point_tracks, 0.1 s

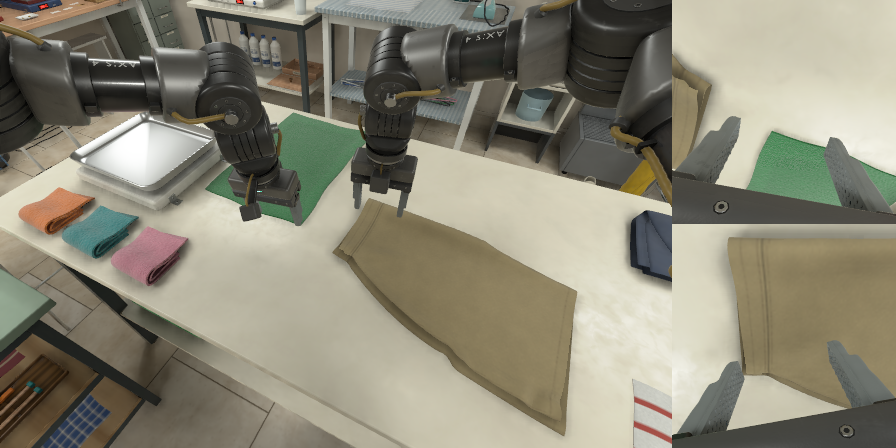R 87 -37 650, 2 65 76, 96 20 -19, 77. L -117 -19 635, 6 53 85, -96 -19 19, 77. Base. Head -5 48. Camera 1441, 0 -67 -74
0: (383.9, 157.6, 0.559)
1: (354.9, 200.4, 0.660)
2: (401.7, 209.6, 0.641)
10: (260.6, 173.9, 0.533)
11: (254.1, 209.1, 0.644)
12: (299.3, 218.3, 0.626)
base: (0.000, 0.000, 0.000)
head: (-0.087, 0.837)

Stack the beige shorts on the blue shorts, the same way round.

0: (386.6, 152.2, 0.584)
1: (359.4, 193.9, 0.686)
2: (402.5, 203.3, 0.666)
10: (283.1, 179.6, 0.542)
11: (275.1, 211.7, 0.655)
12: (317.8, 221.9, 0.635)
head: (-0.088, 0.836)
